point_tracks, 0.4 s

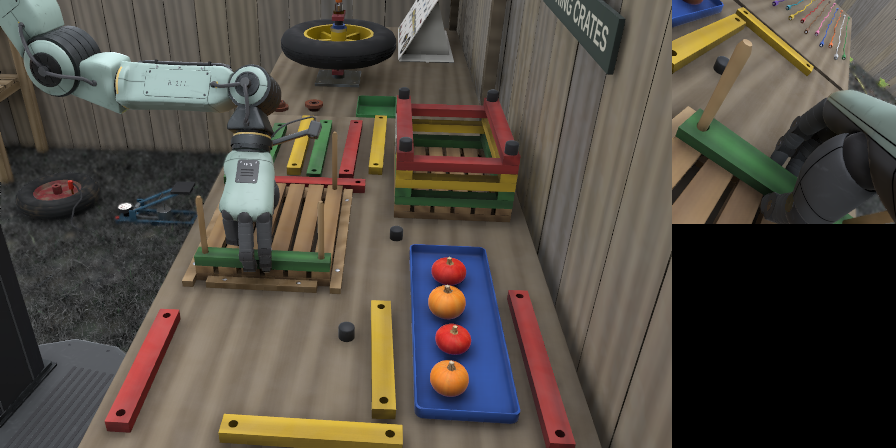R -121 49 1052, -1 86 52, -7 51 -85, 28, tips 20 32 149, 31 79 150, 8 79 150, -13 52 67. Base. Camera 1483, 0 -86 -52
0: (256.3, 187.6, 0.990)
1: (262.7, 245.1, 1.073)
2: (257.6, 261.6, 1.032)
3: (0.020, 0.032, 0.149)
4: (0.031, 0.079, 0.150)
5: (0.008, 0.079, 0.150)
6: (-0.013, 0.052, 0.067)
base: (0.000, 0.000, 0.000)

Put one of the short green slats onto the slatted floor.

0: (256.4, 187.5, 0.990)
1: (263.2, 243.2, 1.078)
2: (257.0, 263.5, 1.027)
3: (0.020, 0.026, 0.149)
4: (0.031, 0.085, 0.150)
5: (0.008, 0.085, 0.150)
6: (-0.013, 0.050, 0.072)
